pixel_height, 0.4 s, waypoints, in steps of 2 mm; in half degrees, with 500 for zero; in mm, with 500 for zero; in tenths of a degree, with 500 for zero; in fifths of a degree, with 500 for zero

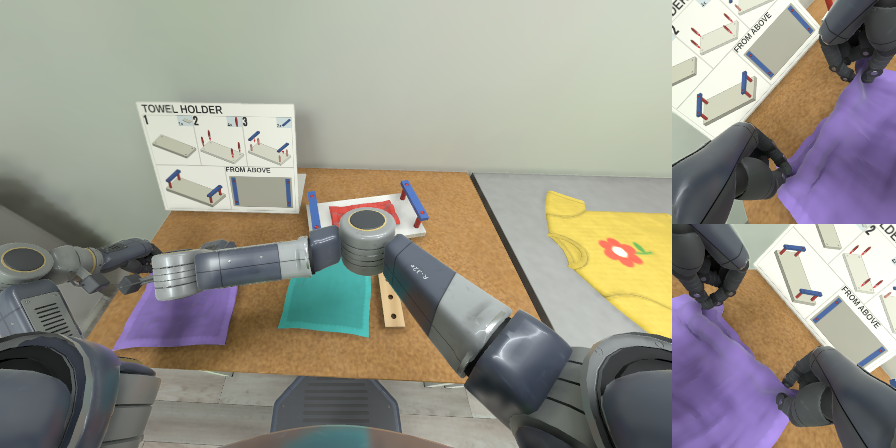R -288 528 260, 0 100 0, -28 0 96, 0, tips 14 49 122, 16 63 125, 7 45 63, -10 43 56, -22 42 51. L -460 529 264, 0 100 0, -32 0 -95, 0, tips 8 -53 120, 17 -55 123, 6 -46 64, -10 -43 56, -22 -42 51. Base. Head 0 52. Camera 1375, 0 79 62, 100 0 0

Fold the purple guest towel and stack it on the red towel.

R222270426500500500500t502504499i501490497m500500500r500500500l500500500 L155268426500500500500t507510505i499500502m500502510r500502510l501503509 B500500500
